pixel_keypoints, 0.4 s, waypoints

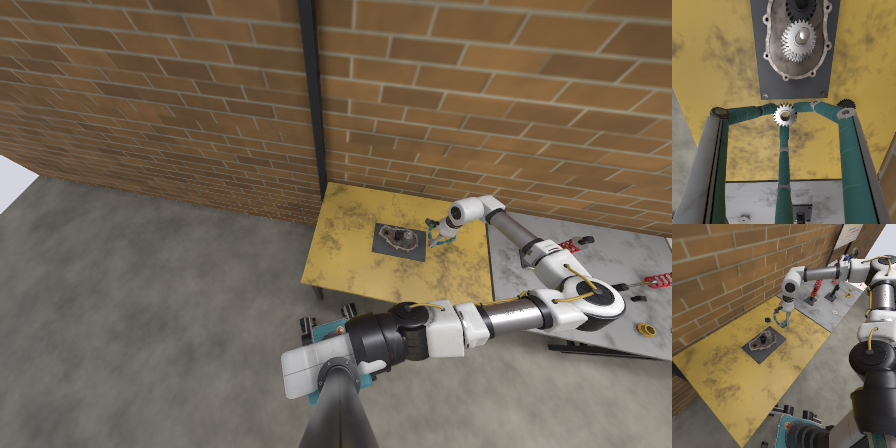R 439 83 1017, 1 44 90, 68 -66 32, 28, tips 0 -18 199, 19 11 199, -19 11 199. Base. Camera 1071, -1 -45 -89

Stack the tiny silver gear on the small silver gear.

R585491496574513499578506494t500509498i486492495m514492495 B500500500
